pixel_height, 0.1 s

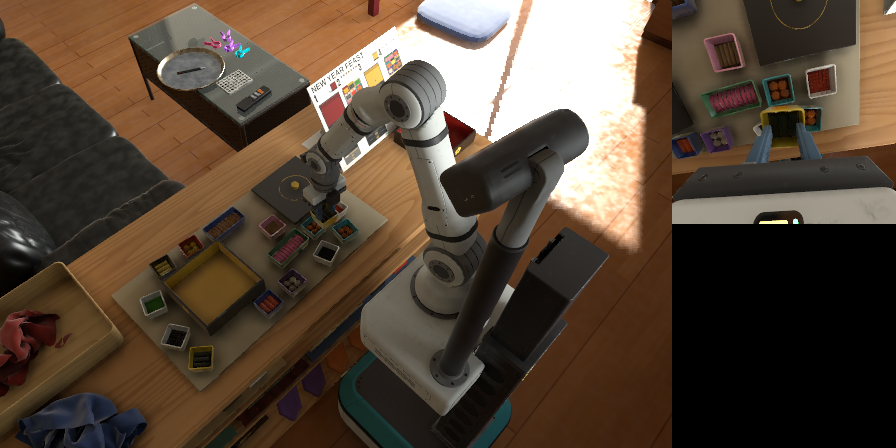R -30 1165 886, -1 100 0, 76 0 65, 34. Base. Camera 1308, 0 81 59, 100 0 0

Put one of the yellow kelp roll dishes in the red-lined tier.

R336197142500499500504
